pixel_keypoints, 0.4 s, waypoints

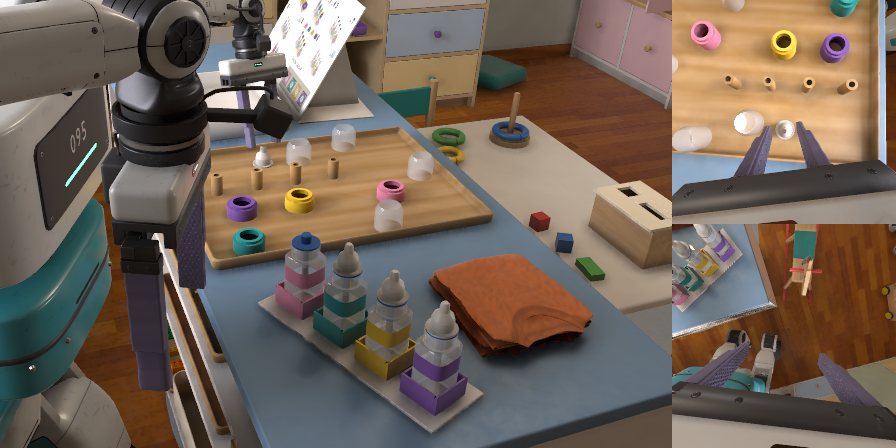R -140 84 690, -5 85 52, -6 52 -85, 128. L -149 -173 1616, 11 95 29, -84 25 -49, 46. Base. Camera 760, 5 -85 -52

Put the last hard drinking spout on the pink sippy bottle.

R331465500 L419309511413400511441391510 B500500500
